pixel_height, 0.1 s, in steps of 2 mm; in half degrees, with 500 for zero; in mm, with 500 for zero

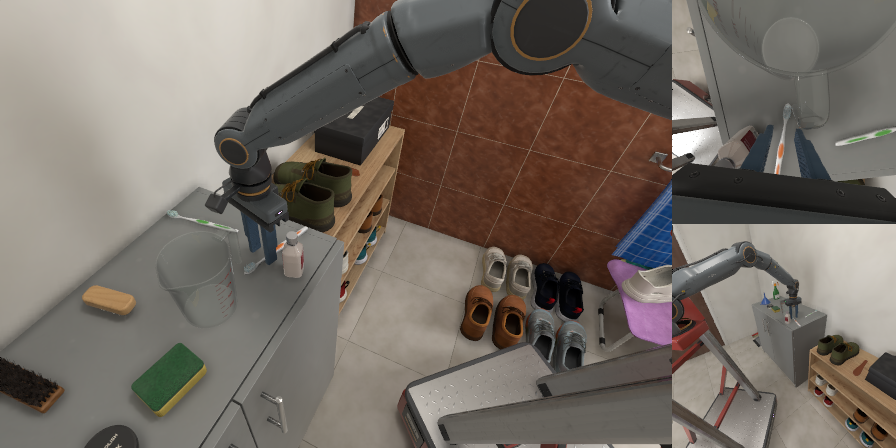R -131 597 517, 0 100 0, -75 0 66, 40. Camera 1427, 3 70 71, 100 -4 0

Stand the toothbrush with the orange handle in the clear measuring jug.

R262252413500500500500
